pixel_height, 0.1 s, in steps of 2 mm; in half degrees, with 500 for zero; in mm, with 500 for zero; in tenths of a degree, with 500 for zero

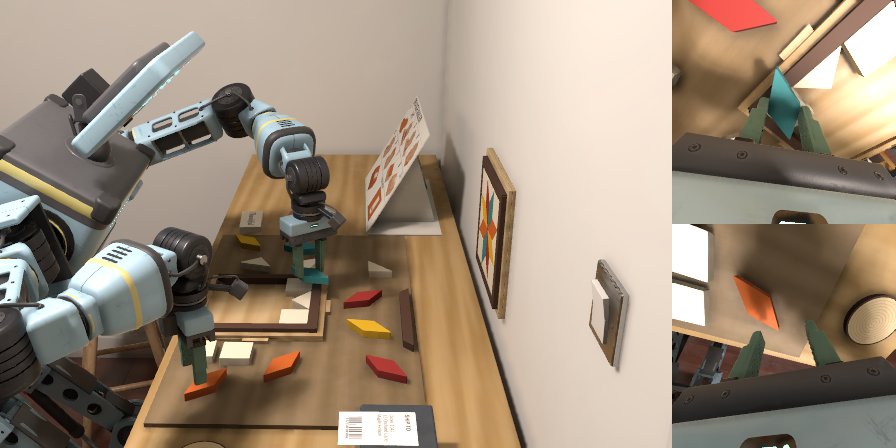R -240 701 1062, 0 100 0, 49 0 -87, 52. L -61 706 1437, 0 100 0, -85 0 -53, 38. Base. Camera 1600, 0 39 92, 100 1 0

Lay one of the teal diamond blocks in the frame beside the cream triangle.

L295278446499487501492 B500500500
